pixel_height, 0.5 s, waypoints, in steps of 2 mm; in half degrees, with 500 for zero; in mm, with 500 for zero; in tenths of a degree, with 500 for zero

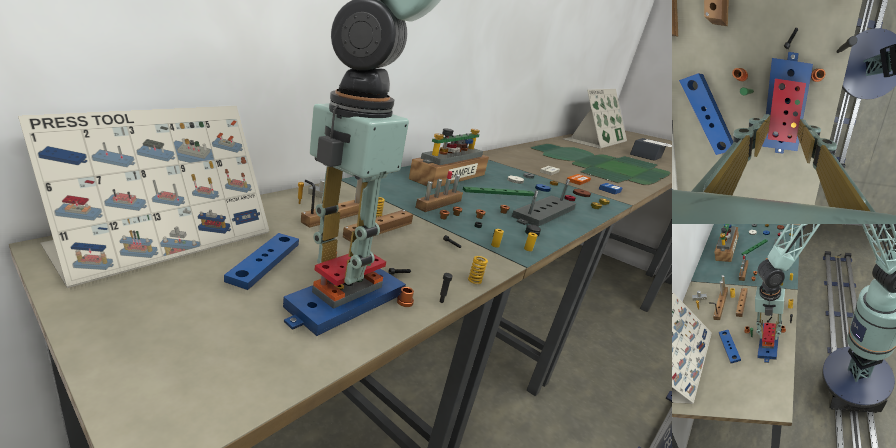R 46 350 622, 0 100 0, 66 0 -75, 55. Base. Camera 1292, 4 42 91, 99 -10 0

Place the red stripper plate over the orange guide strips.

R339262467501501499490 B500500500
